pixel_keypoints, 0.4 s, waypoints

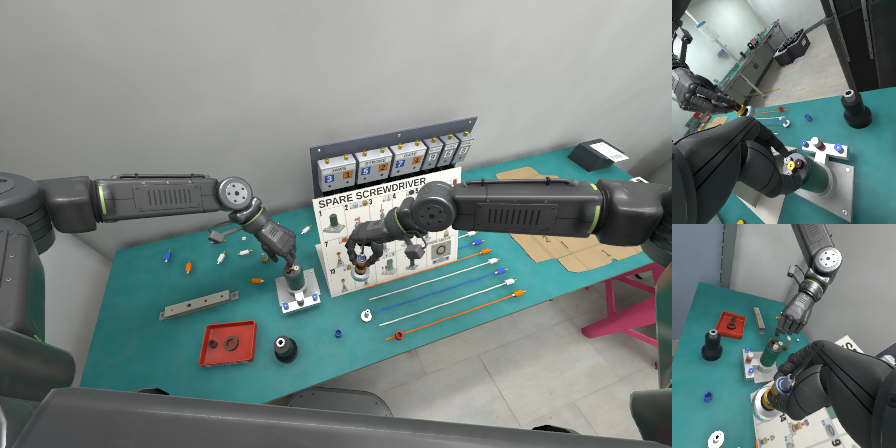R 56 81 547, -10 77 63, -91 -32 25, 14, tips 11 25 104, 20 51 105, 4 53 105, -9 36 47, -18 35 43. L -131 92 609, -1 63 78, -91 -33 25, 15, tips 13 -20 105, 13 -57 105, 5 -37 62, -8 -34 55, -18 -33 50. Base. Head 4 52. Camera 701, 0 -61 -79

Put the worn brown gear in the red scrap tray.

R534489499529555502520550496t503524490i498487495m501487494r500500500l501499501 L443528540447563535456570537t500497500i499501500m500501501r500500501l501500501 B500500500 E500500
